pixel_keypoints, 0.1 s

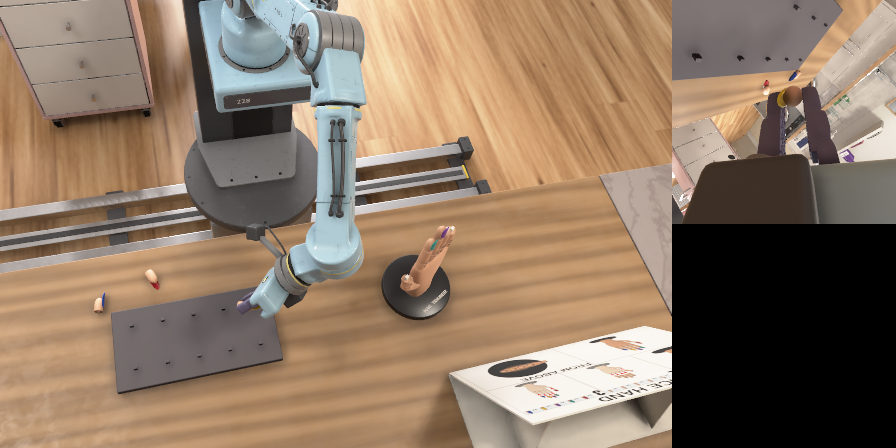R -148 130 1079, -76 48 43, -24 42 -88, 15. Base. Camera 1129, 10 -49 -87

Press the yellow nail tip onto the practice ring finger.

R492532487445584484439589496
